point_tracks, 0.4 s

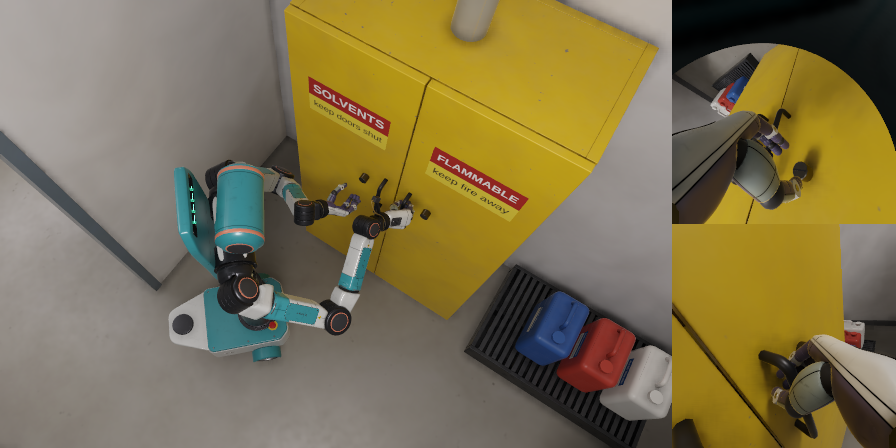R 242 -74 1789, 19 -50 85, 97 23 -8, 9, tips 16 38 122, 21 66 123, 4 58 123, -13 59 119, -28 56 107. L 45 -117 1811, 57 -75 34, -49 -64 -59, 43, tips 15 -19 122, 21 -76 123, 4 -76 123, -13 -77 120, -28 -79 107. Camera 2613, 1 -40 -92
0: (399.7, 218.9, 1.688)
1: (398.5, 201.6, 1.791)
2: (406.4, 203.4, 1.788)
3: (0.016, 0.038, 0.122)
4: (0.021, 0.066, 0.123)
5: (0.004, 0.058, 0.123)
6: (-0.013, 0.059, 0.119)
7: (-0.028, 0.056, 0.107)
10: (328.4, 215.5, 1.770)
11: (343.1, 185.0, 1.792)
12: (351.4, 196.7, 1.829)
13: (0.015, -0.019, 0.122)
14: (0.021, -0.076, 0.123)
15: (0.004, -0.076, 0.123)
16: (-0.013, -0.077, 0.120)
17: (-0.028, -0.079, 0.107)

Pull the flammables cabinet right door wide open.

0: (399.8, 218.9, 1.688)
1: (399.8, 201.9, 1.791)
2: (405.3, 203.1, 1.789)
3: (0.015, 0.043, 0.122)
4: (0.021, 0.063, 0.123)
5: (0.004, 0.051, 0.123)
6: (-0.013, 0.059, 0.120)
7: (-0.028, 0.059, 0.108)
10: (328.4, 215.5, 1.770)
11: (343.1, 184.9, 1.792)
12: (351.4, 196.6, 1.829)
13: (0.015, -0.018, 0.122)
14: (0.021, -0.077, 0.122)
15: (0.004, -0.075, 0.123)
16: (-0.012, -0.077, 0.120)
17: (-0.028, -0.078, 0.107)
